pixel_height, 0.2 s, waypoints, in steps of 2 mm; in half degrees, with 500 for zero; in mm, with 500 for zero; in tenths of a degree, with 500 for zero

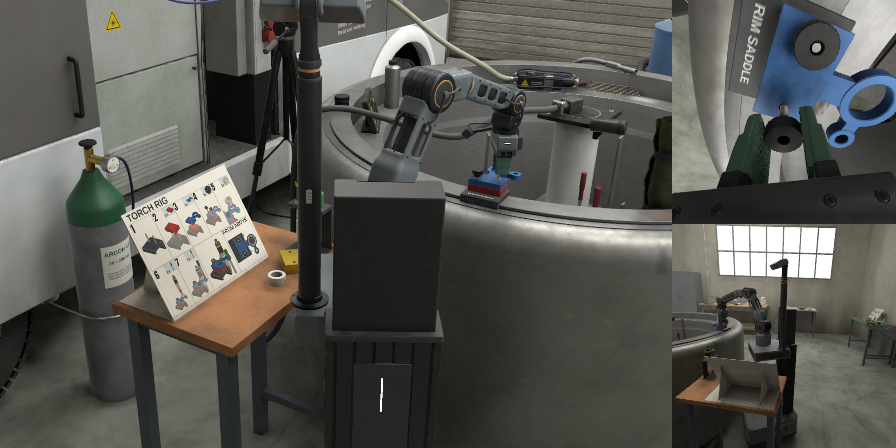R 463 810 2074, 0 100 0, 1 0 100, 29. Base. Camera 1949, 1 43 90, 100 -1 0

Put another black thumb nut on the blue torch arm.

R500169567500500500471 B500500500
